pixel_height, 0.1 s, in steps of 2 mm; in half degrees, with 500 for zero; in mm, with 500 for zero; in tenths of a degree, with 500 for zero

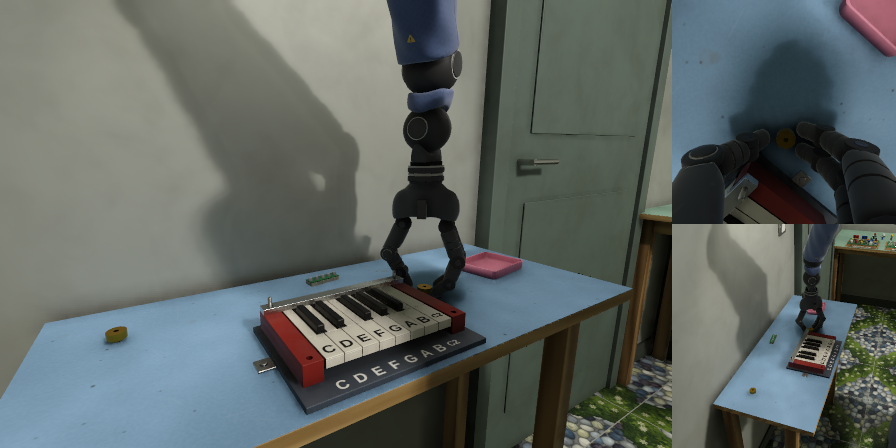R 153 224 584, 1 100 0, 93 -1 -36, 33, tips 0 -30 176, 15 26 178, -15 26 179. Base. Camera 1047, 0 20 98, 100 1 0

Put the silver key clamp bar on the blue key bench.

R422273419500500500498t500501500i500501500m500500500 B500500500
